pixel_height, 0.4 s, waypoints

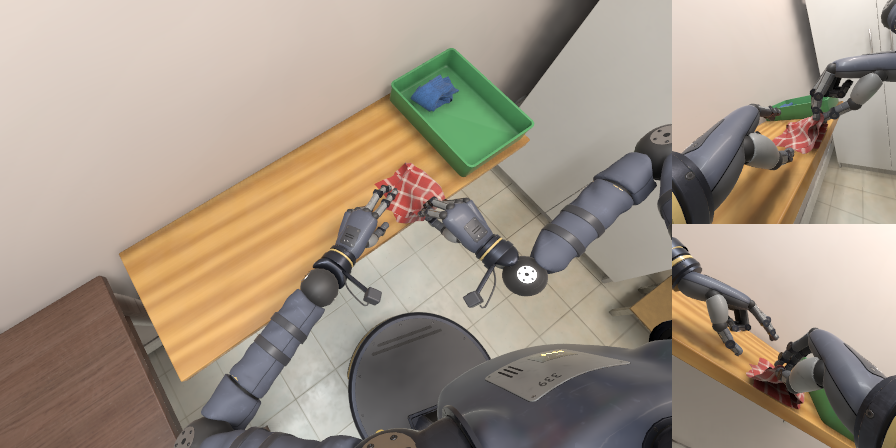R 192 688 272, -44 73 52, -48 -68 55, 0, tips 15 43 123, 22 54 125, 4 52 124, -10 43 56, -22 42 51. L 105 710 266, 59 68 44, -15 62 -77, 67, tips 15 -36 124, 23 -117 119, 4 -120 123, -10 -40 66, -21 -39 59. Base. Camera 751, -1 94 34, 100 1 0

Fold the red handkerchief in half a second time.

R426214063t503521490i498488495m501490495r500500500l501500501 L398229032491513488499t500500500i500500500m500500500r500500500l500500499 B500500500
